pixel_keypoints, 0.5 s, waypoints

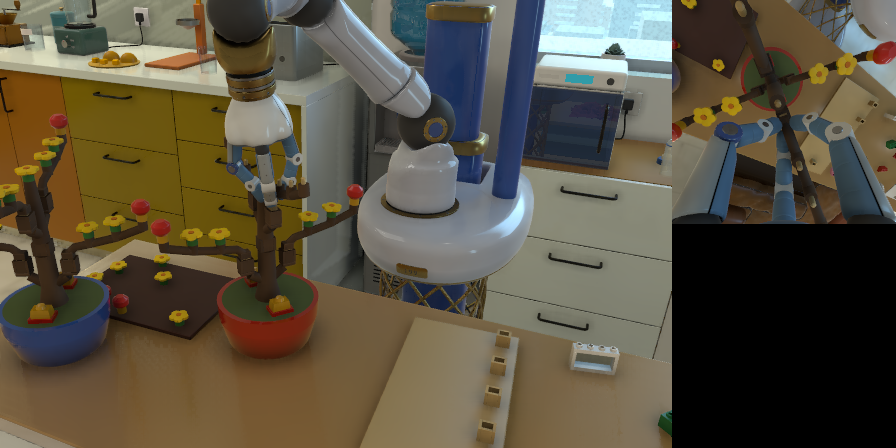R -92 -40 852, 8 83 54, 93 13 -34, 9, tips 0 -11 144, 13 8 145, -9 5 144. Base. Camera 585, 1 -91 -42

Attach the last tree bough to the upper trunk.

R425360493424471502446477502t502518489i469478471m520495489 B500500500
